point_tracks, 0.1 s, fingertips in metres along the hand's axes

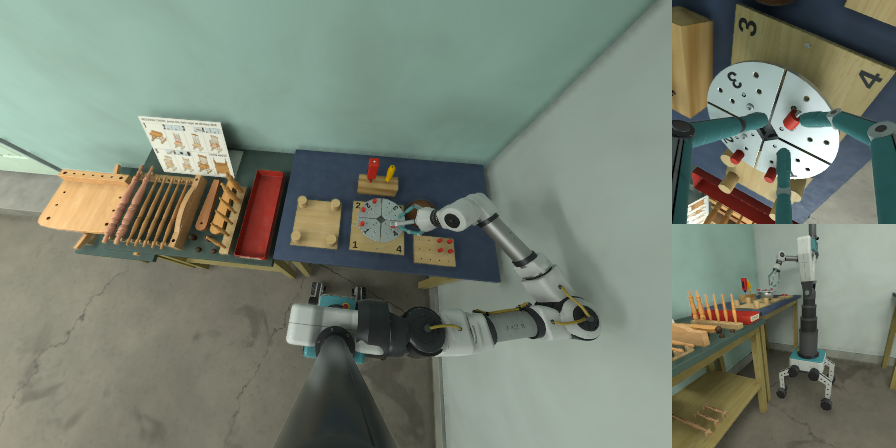R 257 -5 922, -35 7 93, -30 94 -18, 38, tips 0 -26 200, 22 13 200, -22 12 199. Base. Camera 1852, -1 -36 -93
0: (417.8, 219.2, 0.810)
1: (399.3, 215.2, 0.927)
2: (395.8, 228.4, 0.917)
3 thumb: (0.000, -0.026, 0.200)
4 index: (0.022, 0.013, 0.200)
5 middle: (-0.022, 0.012, 0.199)
base: (0.000, 0.000, 0.000)

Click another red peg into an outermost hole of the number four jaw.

0: (412.5, 215.3, 0.806)
1: (395.8, 214.1, 0.926)
2: (397.4, 228.0, 0.918)
4 index: (0.023, 0.013, 0.200)
